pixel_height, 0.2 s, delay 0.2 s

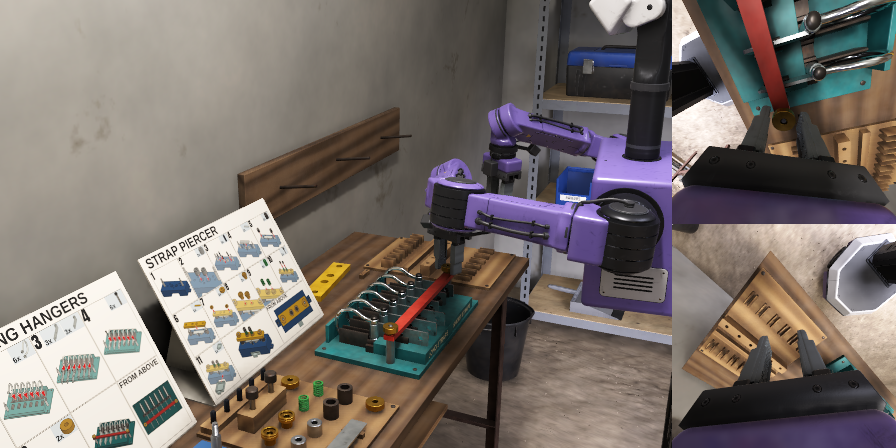R 401 584 1867, -3 100 5, 48 6 -87, 38. L 250 673 1664, 0 100 0, -61 0 79, 39. Base. Camera 759, -1 32 95, 100 2 0

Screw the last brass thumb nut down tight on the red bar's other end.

R497201175 L447265087500380500500 B500500500
